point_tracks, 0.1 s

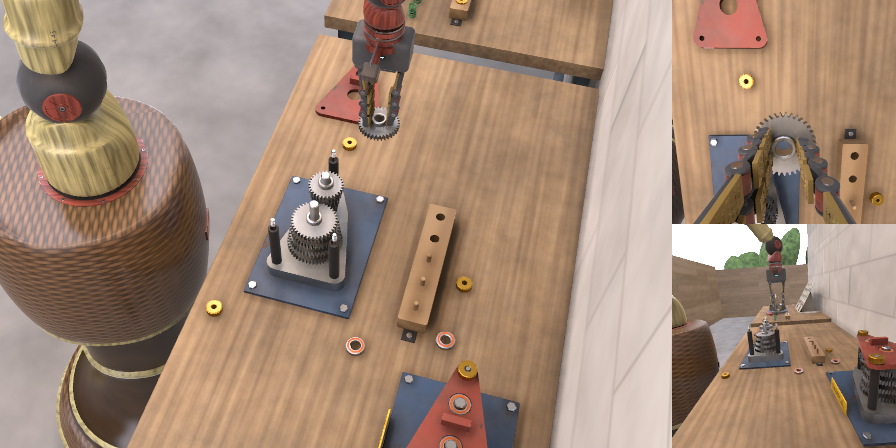R 76 -194 1378, 1 58 81, 97 19 -15, 26. Camera 2018, 0 -59 -80
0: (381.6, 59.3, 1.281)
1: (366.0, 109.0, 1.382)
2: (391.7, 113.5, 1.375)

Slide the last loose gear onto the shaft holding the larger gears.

0: (364.2, 71.5, 1.245)
1: (352.0, 122.6, 1.344)
2: (372.5, 126.3, 1.339)
